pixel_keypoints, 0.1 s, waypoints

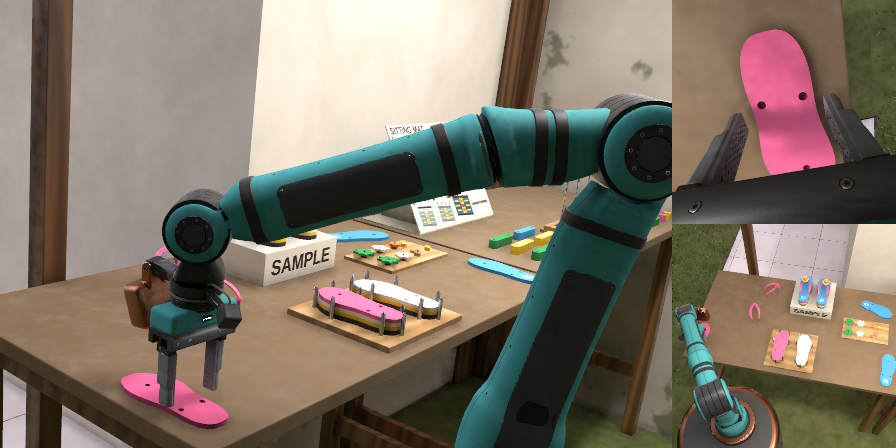R -195 218 1077, -11 96 24, -62 12 -77, 66. Camera 526, 11 -96 -25

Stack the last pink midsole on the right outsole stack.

R358633503375745502328772505
